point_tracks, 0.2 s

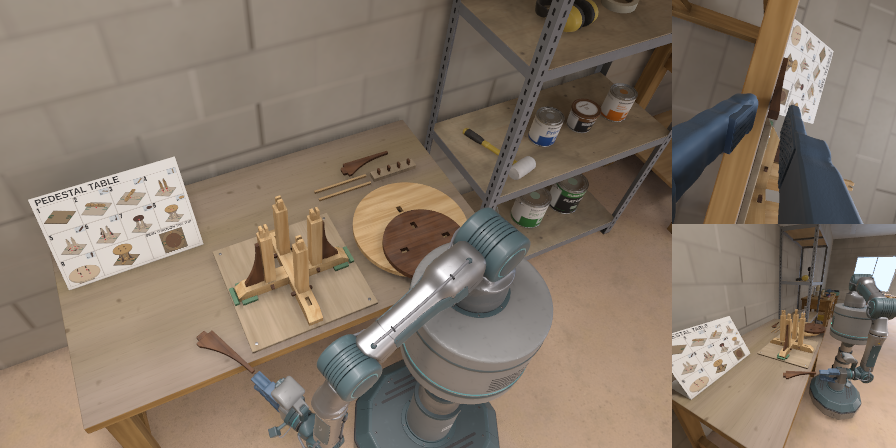R -212 423 1556, -74 -54 40, 2 -61 -79, 26. Base. Camera 2247, 2 -62 -79
0: (288.6, 407.3, 1.508)
1: (258.1, 381.3, 1.574)
2: (256.5, 374.6, 1.538)
base: (0.000, 0.000, 0.000)

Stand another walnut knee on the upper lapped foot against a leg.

0: (281.7, 401.2, 1.521)
1: (251.6, 375.4, 1.586)
2: (250.0, 368.8, 1.549)
